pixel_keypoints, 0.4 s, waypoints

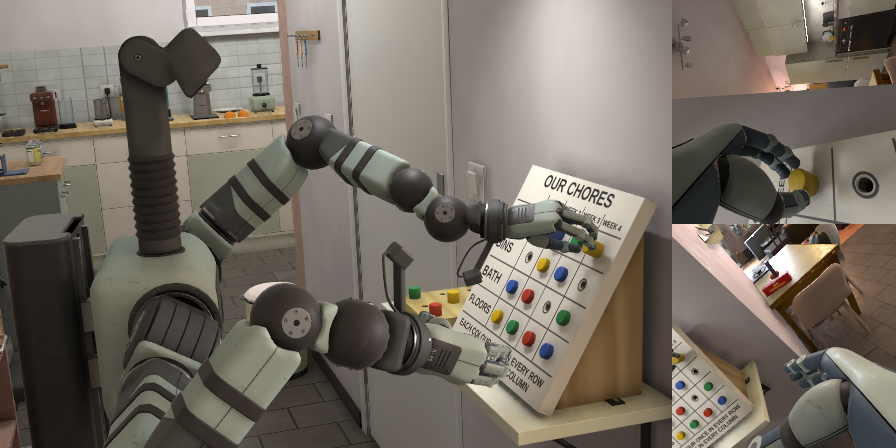R 147 130 1045, 22 -5 97, 89 42 -18, 81, tips 13 -10 103, 18 89 104, 3 90 105, -11 90 102. L 363 29 1336, 87 39 29, -46 44 78, 20, tips 11 -23 104, 21 -54 105, 5 -56 105, -8 -36 47. Base. Camera 585, -6 -97 -22

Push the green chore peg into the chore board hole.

R614694500585636500664694500 L637463540685531545709507540t501506500i499491500m500493500r500501504 B500500500
